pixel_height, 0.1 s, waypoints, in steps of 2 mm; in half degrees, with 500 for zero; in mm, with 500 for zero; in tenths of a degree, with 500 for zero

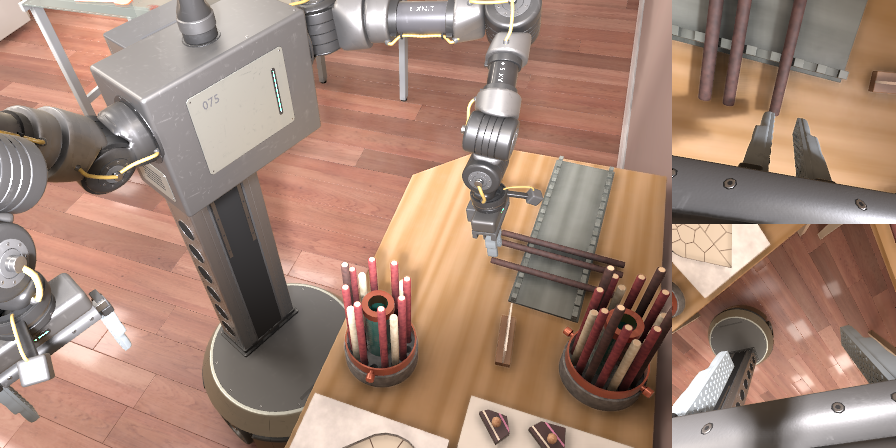R -358 565 322, 0 100 0, -70 0 -71, 110. L 243 933 782, 16 98 -9, -43 -1 -90, 21. Base. Camera 1813, -7 73 68, 100 10 0

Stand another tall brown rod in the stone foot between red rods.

R075372624 L497249430499502494500 B501500500
